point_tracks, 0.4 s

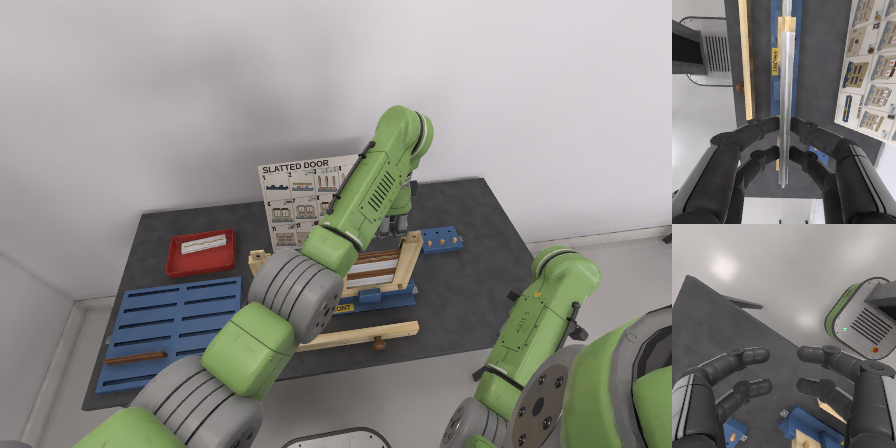R 416 245 724, 11 64 76, -72 58 -38, 25, tips 18 -20 131, 18 20 131, -18 20 130, -18 -20 131. L 112 8 716, 0 62 79, -15 -78 61, 4, tips 18 11 146, 18 -10 146, -18 -10 146, -18 10 146. Base. Head -9 52. Camera 1639, 0 -62 -78
0: (535.1, 306.3, 0.634)
1: (520.7, 322.7, 0.733)
2: (511.0, 336.4, 0.716)
3: (0.018, -0.020, 0.131)
4: (0.018, 0.020, 0.131)
5: (-0.018, 0.020, 0.130)
6: (-0.018, -0.020, 0.131)
10: (391.4, 189.4, 0.621)
11: (382.9, 222.3, 0.723)
12: (385.5, 230.6, 0.708)
13: (0.018, 0.011, 0.146)
14: (0.018, -0.010, 0.146)
15: (-0.018, -0.010, 0.146)
16: (-0.018, 0.010, 0.146)
base: (0.000, 0.000, 0.000)
head: (-0.150, 0.900)

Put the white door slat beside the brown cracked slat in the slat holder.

0: (534.7, 306.2, 0.634)
1: (520.6, 322.6, 0.733)
2: (510.9, 336.3, 0.716)
3: (0.018, -0.021, 0.130)
5: (-0.018, 0.019, 0.131)
10: (347.8, 188.7, 0.602)
11: (345.1, 223.3, 0.702)
12: (346.6, 230.4, 0.690)
13: (0.018, -0.004, 0.139)
14: (0.018, 0.011, 0.135)
15: (-0.018, 0.013, 0.135)
16: (-0.018, -0.011, 0.135)
